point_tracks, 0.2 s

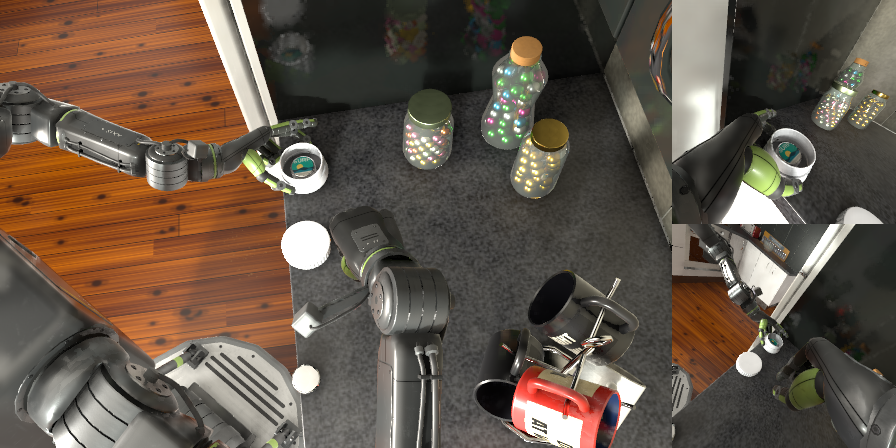R 17 44 818, -4 30 95, -33 -90 27, 1, tips 15 33 124, 17 55 126, 6 43 72, -10 41 64, -21 40 58. L -67 -97 1082, 84 46 28, -39 87 -30, 92, tips 15 -7 125, 25 -134 107, 6 -95 125, -10 -41 58, -21 -40 53. Camera 942, -9 -44 -90
0: (353.9, 230.2, 0.704)
1: (350.6, 263.6, 0.816)
2: (345.3, 249.1, 0.821)
3: (0.015, 0.033, 0.124)
4: (0.017, 0.055, 0.126)
5: (0.006, 0.043, 0.072)
6: (-0.010, 0.041, 0.064)
7: (-0.021, 0.040, 0.058)
10: (236.3, 133.0, 1.048)
11: (283.7, 195.1, 1.065)
12: (309.6, 140.8, 1.099)
13: (0.015, -0.007, 0.125)
14: (0.025, -0.134, 0.107)
15: (0.006, -0.095, 0.125)
16: (-0.010, -0.041, 0.058)
17: (-0.021, -0.040, 0.053)

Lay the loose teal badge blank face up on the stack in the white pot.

0: (355.5, 246.3, 0.740)
1: (342.3, 290.0, 0.846)
2: (328.6, 246.4, 0.860)
3: (0.015, 0.005, 0.124)
4: (0.016, 0.087, 0.127)
5: (0.006, 0.043, 0.074)
6: (-0.010, 0.041, 0.066)
10: (236.4, 132.9, 1.048)
11: (285.6, 191.3, 1.067)
12: (308.0, 144.3, 1.096)
13: (0.015, -0.024, 0.124)
15: (0.006, -0.078, 0.124)
16: (-0.010, -0.041, 0.059)
17: (-0.021, -0.040, 0.054)
